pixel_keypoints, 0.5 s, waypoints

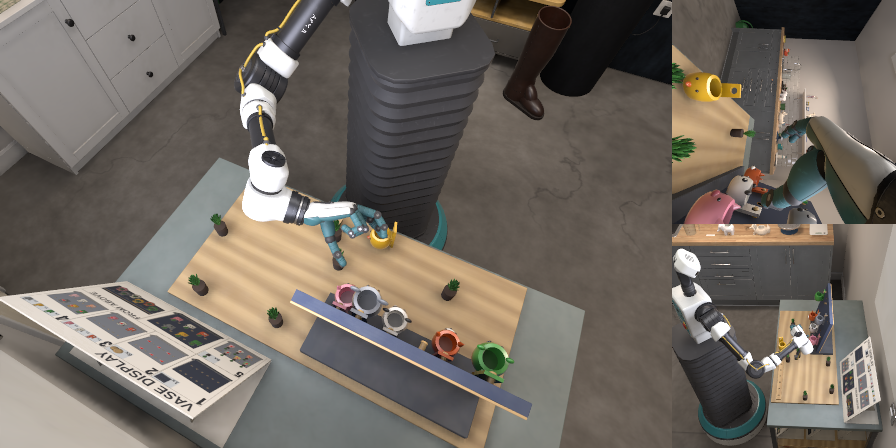R 52 46 806, 57 81 15, 81 -58 4, 86, tips 15 -3 125, 24 97 126, 6 98 125, -10 40 66, -22 39 60. Base. Camera 914, -1 -50 -86

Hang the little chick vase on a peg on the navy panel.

R492441604515519614537466656t499500499i500500500m500500501r500500500l500500499 B500500500
